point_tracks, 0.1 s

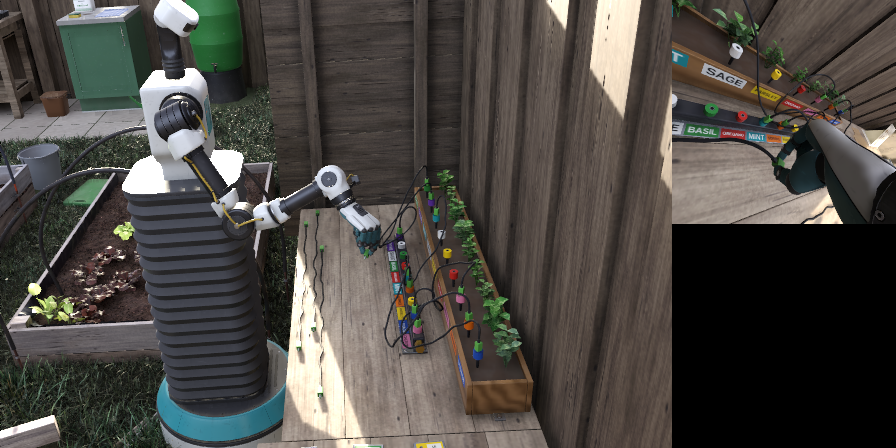R 85 74 1872, 1 94 34, 84 18 -51, 0, tips 15 37 123, 18 58 125, 6 44 64, -9 41 57, -21 41 52. Base. Camera 1066, -6 -88 -47
0: (365.8, 208.7, 1.831)
1: (362.5, 248.8, 1.878)
2: (368.7, 250.2, 1.867)
3: (0.015, 0.037, 0.123)
4: (0.018, 0.058, 0.125)
5: (0.006, 0.044, 0.064)
6: (-0.009, 0.041, 0.057)
7: (-0.021, 0.041, 0.052)
base: (0.000, 0.000, 0.000)

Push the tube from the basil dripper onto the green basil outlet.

0: (368.2, 205.8, 1.824)
1: (368.8, 243.1, 1.886)
2: (375.0, 244.5, 1.875)
3: (0.019, 0.061, 0.113)
4: (0.020, 0.033, 0.113)
5: (0.006, 0.045, 0.063)
6: (-0.010, 0.042, 0.056)
7: (-0.021, 0.041, 0.051)
